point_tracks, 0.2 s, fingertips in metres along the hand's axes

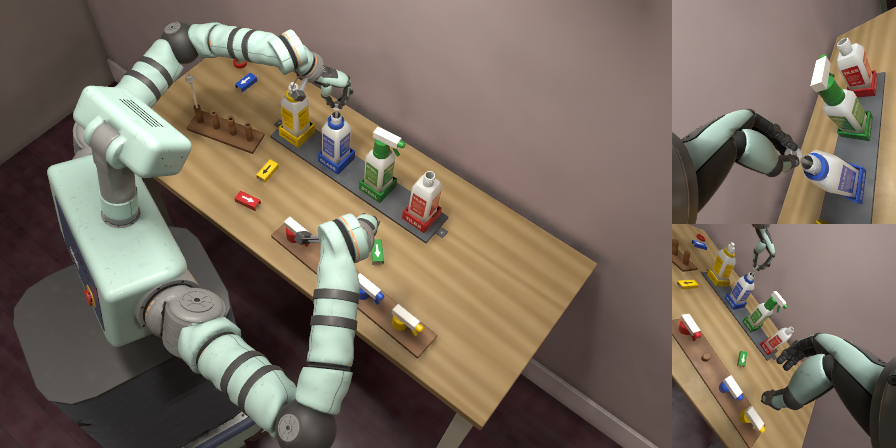R 46 42 1237, -1 52 85, 49 -74 46, 40, tips 12 13 105, 20 65 106, 6 66 105. L 2 -279 1524, 3 51 86, -96 25 -11, 5, tips 12 -29 104, 20 -45 106, 5 -48 105. Base. Camera 1385, 0 -52 -85
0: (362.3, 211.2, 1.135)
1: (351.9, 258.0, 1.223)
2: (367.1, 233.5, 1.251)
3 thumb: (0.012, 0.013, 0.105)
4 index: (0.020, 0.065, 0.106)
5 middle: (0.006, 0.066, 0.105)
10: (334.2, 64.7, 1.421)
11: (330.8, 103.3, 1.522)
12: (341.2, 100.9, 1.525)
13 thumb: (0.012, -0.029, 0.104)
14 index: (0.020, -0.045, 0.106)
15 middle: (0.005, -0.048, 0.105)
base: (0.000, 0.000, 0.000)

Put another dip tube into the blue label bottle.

0: (362.1, 211.3, 1.135)
1: (351.8, 258.2, 1.224)
2: (367.0, 233.7, 1.251)
3 thumb: (0.013, 0.012, 0.105)
10: (333.9, 72.4, 1.440)
11: (331.5, 109.8, 1.542)
12: (339.7, 107.8, 1.544)
13 thumb: (0.013, -0.039, 0.101)
14 index: (0.019, -0.040, 0.104)
15 middle: (0.005, -0.045, 0.103)
